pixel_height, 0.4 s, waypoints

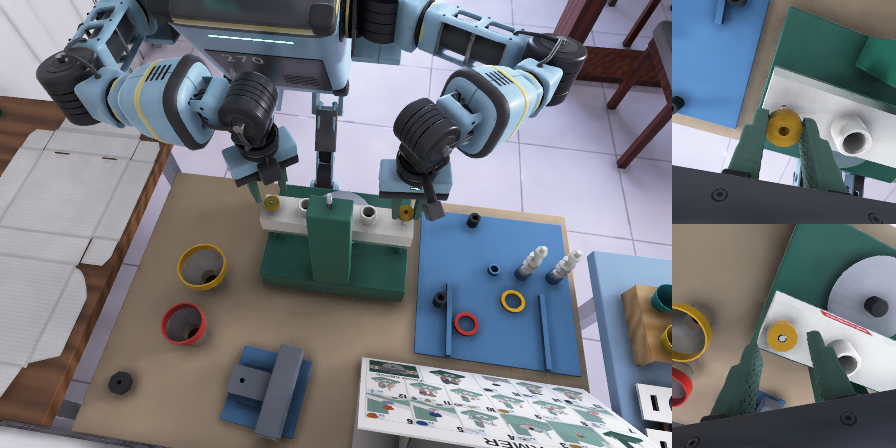R -126 647 453, 0 100 1, 88 0 47, 39. L 121 662 414, 0 100 0, -100 0 5, 27. Base. Camera 871, -1 86 51, 100 1 0

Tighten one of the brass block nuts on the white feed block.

R269189224 L404214199500500500473
